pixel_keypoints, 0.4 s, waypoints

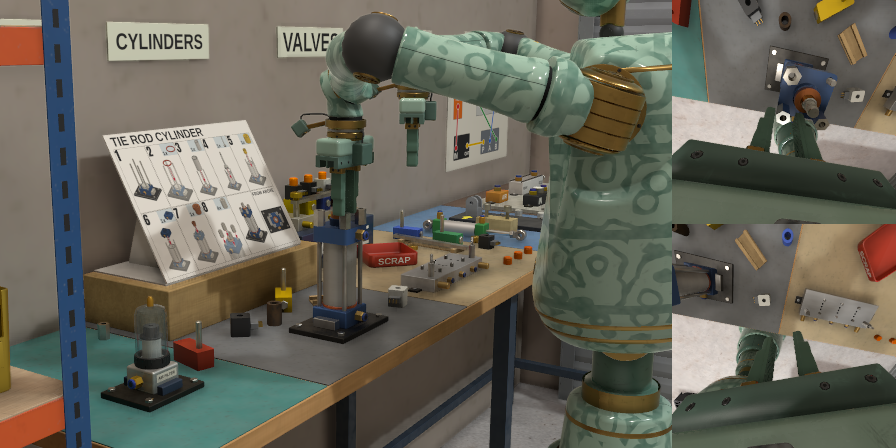R 150 -127 1789, 0 98 19, 13 -19 97, 25. L 15 -29 1570, -1 98 19, 57 -15 81, 25. Base. Camera 506, 0 -98 -20

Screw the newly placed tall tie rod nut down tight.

R576311500 L509370500512470502503476498 B500500500
